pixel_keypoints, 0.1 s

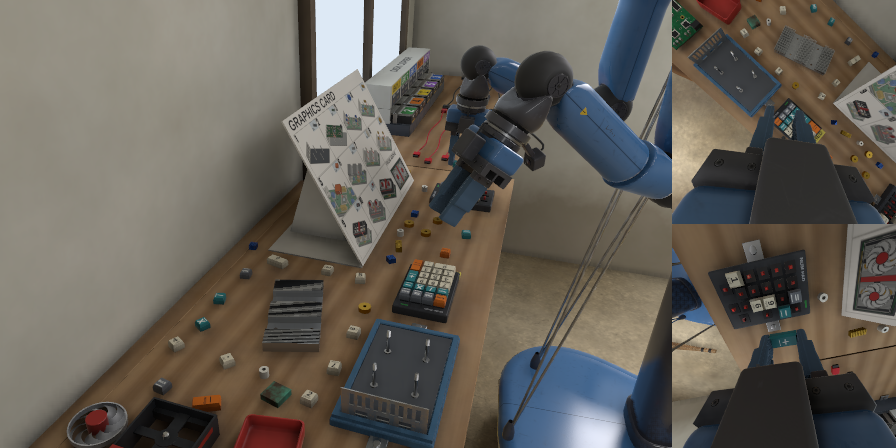R 294 -148 1329, -6 88 47, -94 -21 28, 36. L 162 -20 839, -55 79 27, -24 -45 86, 28. Base. Camera 564, 0 -88 -47

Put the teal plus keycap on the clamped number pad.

R636340487640417487619413487 L658377500 B500500500
